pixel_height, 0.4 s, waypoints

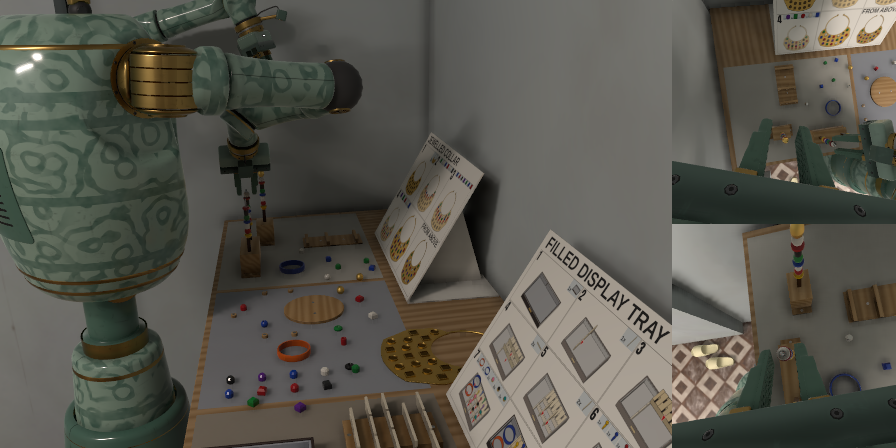R -225 410 1481, -9 87 49, 99 0 17, 23. L -160 183 1644, 38 92 -10, -24 0 -97, 26. Base. Camera 591, -1 32 95, 100 4 0

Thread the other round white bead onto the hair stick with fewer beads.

R273194179500491501500 L273080408 B500500500
